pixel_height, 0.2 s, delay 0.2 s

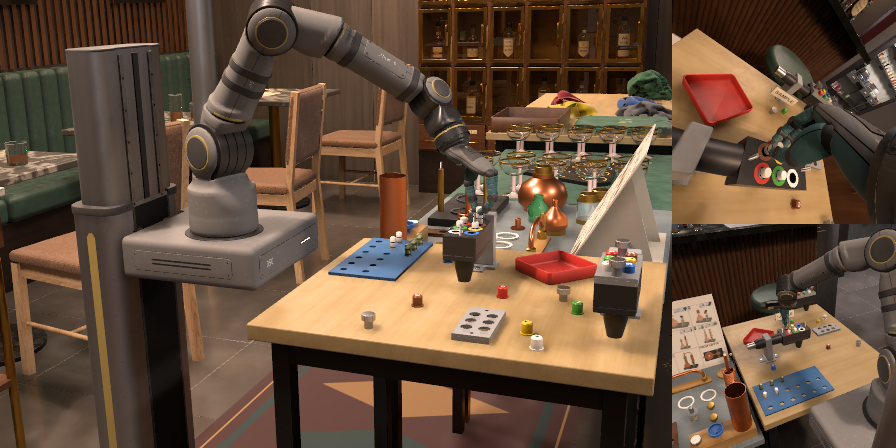R 246 356 1450, 0 100 0, 67 0 -74, 5, tips 13 30 105, 20 47 105, 5 49 105. Base. Camera 488, -1 25 97, 100 3 0

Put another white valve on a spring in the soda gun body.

R478212121500500500495t500505499i500498499m500498499 B500500500
